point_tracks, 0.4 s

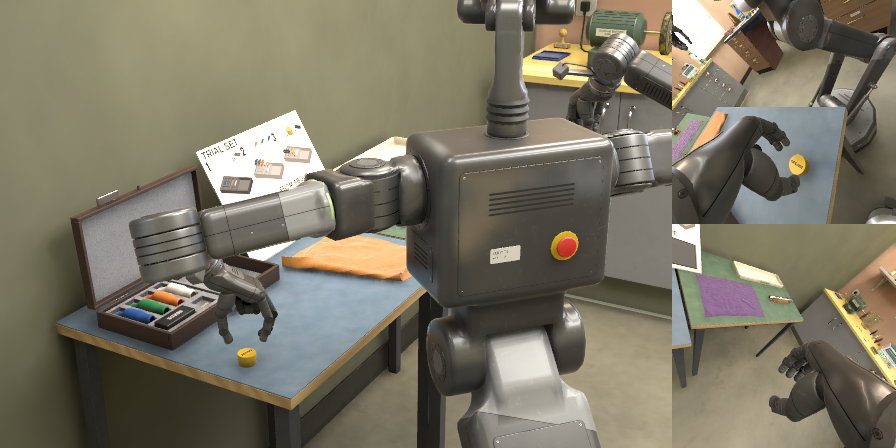R 516 -181 1965, 2 92 38, -12 -38 92, 36, tips 15 21 125, 21 72 125, 4 73 125, -12 73 122, -27 75 109. L -162 198 1663, 2 93 38, -97 11 -21, 45, tips 15 -16 124, 24 -77 126, 6 -77 126, -10 -41 65, -22 -39 60. Base. Camera 862, -2 -93 -37
0: (583.7, 81.6, 1.919)
1: (584.2, 141.2, 1.939)
2: (574.5, 133.5, 1.991)
3: (0.015, 0.021, 0.125)
4: (0.021, 0.072, 0.125)
5: (0.004, 0.073, 0.125)
6: (-0.012, 0.073, 0.122)
7: (-0.027, 0.075, 0.109)
10: (240.9, 272.8, 1.618)
11: (226.5, 336.0, 1.656)
12: (262.8, 331.1, 1.670)
13: (0.015, -0.016, 0.124)
14: (0.024, -0.077, 0.126)
15: (0.006, -0.077, 0.126)
16: (-0.010, -0.041, 0.065)
17: (-0.022, -0.039, 0.060)
base: (0.000, 0.000, 0.000)

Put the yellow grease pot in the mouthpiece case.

0: (583.5, 81.6, 1.919)
1: (584.0, 141.2, 1.939)
2: (574.3, 133.5, 1.991)
4: (0.021, 0.071, 0.125)
10: (241.5, 289.1, 1.631)
11: (227.2, 351.4, 1.669)
12: (263.2, 346.5, 1.683)
17: (-0.021, -0.039, 0.060)
